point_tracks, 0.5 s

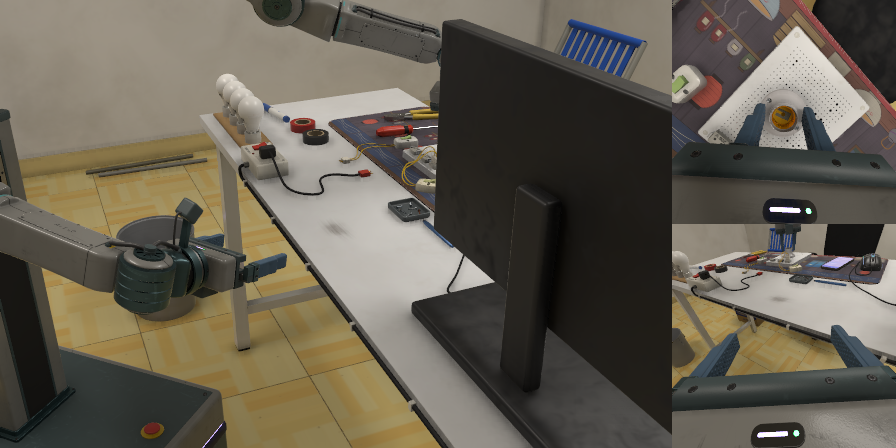R -134 41 1155, 53 -15 83, 84 23 -49, 110. L 271 -191 1662, 16 73 67, 88 19 -43, 43. Camera 634, -2 -89 -45
0: (191.4, 265.8, 1.055)
1: (213.5, 239.6, 1.187)
2: (280.9, 261.3, 1.123)
10: (456.8, 88.0, 1.582)
11: (474.1, 136.9, 1.648)
12: (446.2, 132.7, 1.676)

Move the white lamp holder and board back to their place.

0: (191.4, 266.0, 1.055)
1: (213.5, 239.6, 1.187)
2: (280.9, 261.4, 1.123)
10: (454.3, 77.5, 1.571)
11: (475.2, 127.7, 1.634)
12: (440.4, 122.6, 1.668)
